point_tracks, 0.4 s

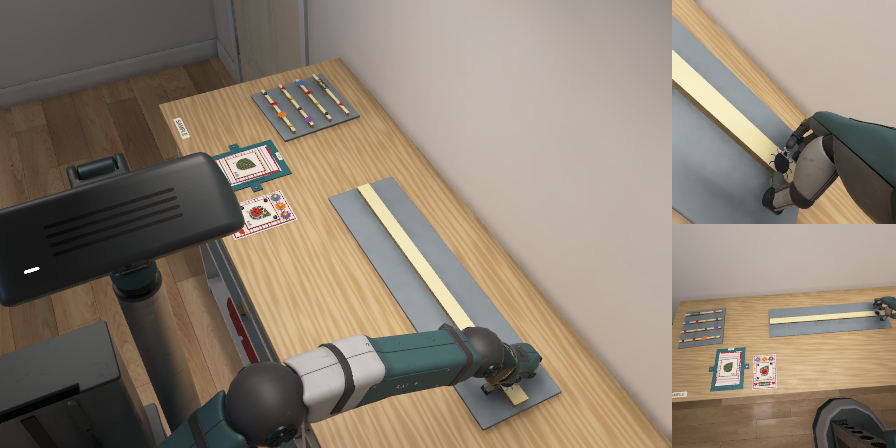R 310 285 1172, 1 68 73, 89 -34 30, 26, tips 16 18 106, 16 75 108, 6 43 74. Base. Camera 1063, 0 -68 -73
0: (520.4, 345.1, 1.084)
1: (496.6, 386.4, 1.165)
2: (517.3, 376.0, 1.179)
3: (0.016, 0.018, 0.106)
4: (0.016, 0.075, 0.108)
5: (0.006, 0.043, 0.074)
base: (0.000, 0.000, 0.000)

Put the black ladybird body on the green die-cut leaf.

0: (520.1, 345.0, 1.083)
1: (498.2, 385.5, 1.166)
2: (516.4, 376.2, 1.178)
3: (0.016, 0.021, 0.106)
4: (0.016, 0.071, 0.108)
5: (0.006, 0.044, 0.074)
